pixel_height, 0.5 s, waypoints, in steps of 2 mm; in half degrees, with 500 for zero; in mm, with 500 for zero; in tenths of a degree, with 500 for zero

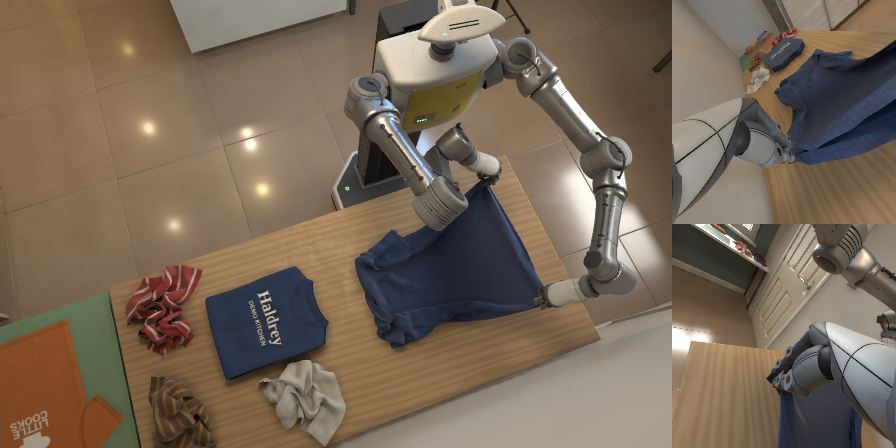R 490 1468 677, 17 98 -5, 95 -18 -27, 0, tips 17 40 136, 27 53 135, 7 56 137, -11 51 131. L 627 1467 282, 0 100 0, 97 0 24, 0, tips 17 -42 136, 24 -56 136, 6 -58 136, -11 -51 131. Base. Camera 2459, 0 94 33, 100 0 0

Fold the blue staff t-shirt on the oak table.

R484175496500500500500t503526490i495486494m499490495r500500500 L543295496500500500500t504472489i497516494m500509495 B500500500
